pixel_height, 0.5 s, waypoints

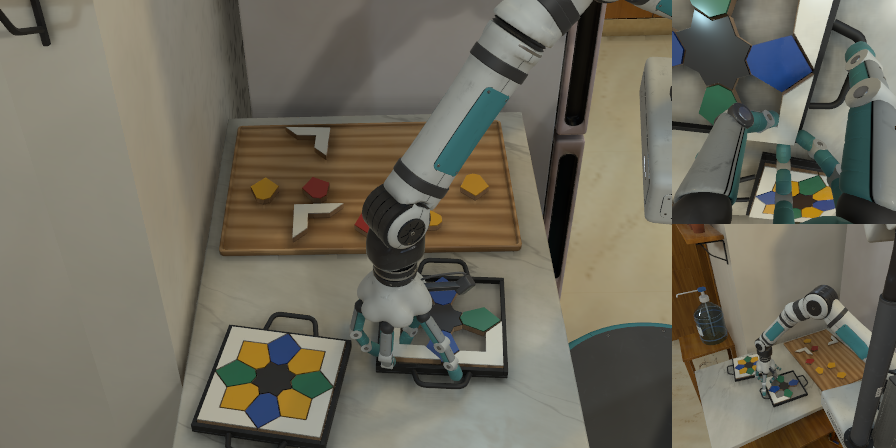R 36 1101 953, -2 100 -2, -77 -3 -64, 28, tips 0 -22 146, 96 -31 142, 13 18 146, -14 18 146, -99 -32 141. Base. Camera 1138, -3 67 74, 100 4 0

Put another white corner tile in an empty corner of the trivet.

R392346037500500500503t500499500i500500499m501501500r500501500l499500500 B500500500
